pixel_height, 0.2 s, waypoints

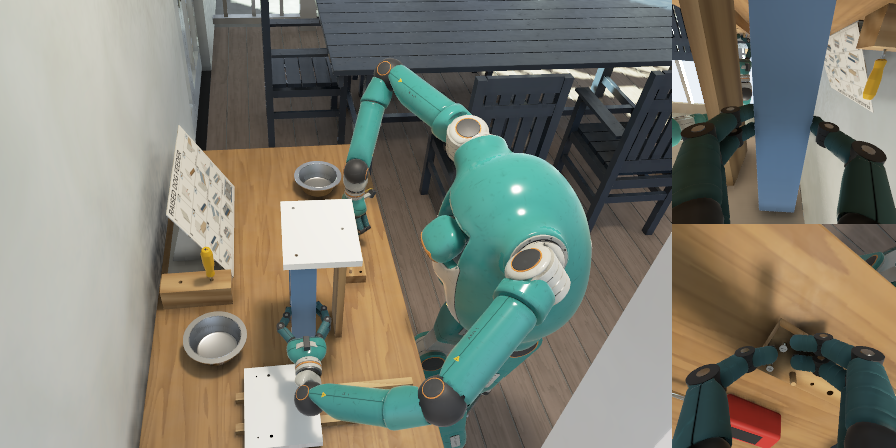R 95 1251 1311, 0 100 1, 65 0 -76, 12, tips 0 -15 129, 12 14 131, -12 14 130. L -40 1111 873, -11 -1 99, -99 2 -11, 53, tips 0 34 145, 12 -36 147, -12 -36 146. Base. Camera 1283, 2 68 73, 100 -4 0

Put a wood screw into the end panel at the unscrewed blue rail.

R351229032500500500499t500500500i500500500m500500500 L302310171500500500485t500460483i500532492m500533490 B500500500
